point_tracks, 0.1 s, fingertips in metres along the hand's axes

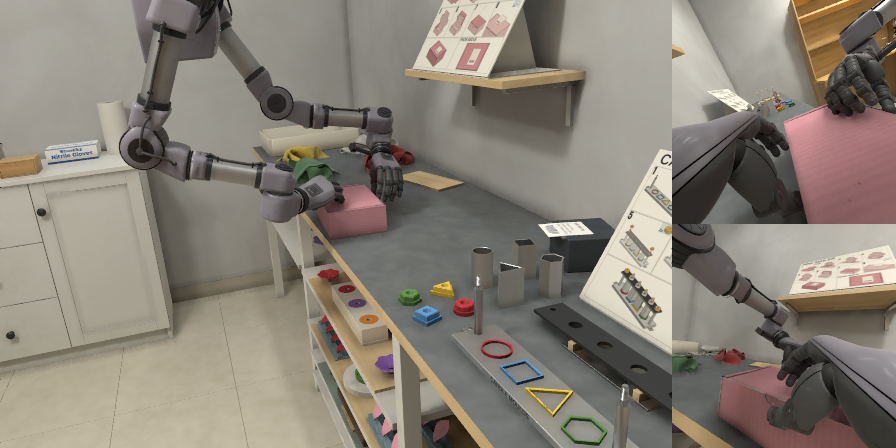R -37 -66 1519, 20 31 93, 69 -71 9, 36, tips 15 21 125, 23 72 125, 5 72 125, -13 74 122, -34 75 109. L 117 -75 1576, -12 99 -7, -23 4 97, 57, tips 15 -11 124, 24 -83 125, 5 -83 125, -14 -83 122, -36 -83 110. Base. Camera 1318, -8 -94 -33
0: (310.7, 181.4, 1.408)
1: (314.1, 205.8, 1.517)
2: (328.7, 191.0, 1.522)
3 thumb: (0.015, 0.021, 0.125)
4 index: (0.023, 0.072, 0.125)
5 middle: (0.005, 0.072, 0.125)
6 ring: (-0.013, 0.074, 0.122)
7 little: (-0.034, 0.075, 0.109)
10: (381.4, 154.2, 1.584)
11: (372.6, 197.4, 1.614)
12: (381.0, 195.0, 1.539)
13 thumb: (0.015, -0.011, 0.124)
14 index: (0.024, -0.083, 0.125)
15 middle: (0.005, -0.083, 0.125)
16 ring: (-0.014, -0.083, 0.122)
17 little: (-0.036, -0.083, 0.110)
base: (0.000, 0.000, 0.000)

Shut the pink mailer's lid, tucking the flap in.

0: (310.4, 182.1, 1.408)
1: (313.6, 206.3, 1.517)
2: (328.2, 191.7, 1.522)
3 thumb: (0.015, 0.022, 0.124)
5 middle: (0.005, 0.073, 0.125)
6 ring: (-0.013, 0.072, 0.121)
7 little: (-0.033, 0.071, 0.109)
10: (381.2, 154.2, 1.584)
11: (372.4, 197.4, 1.614)
12: (380.8, 195.1, 1.539)
14 index: (0.024, -0.082, 0.125)
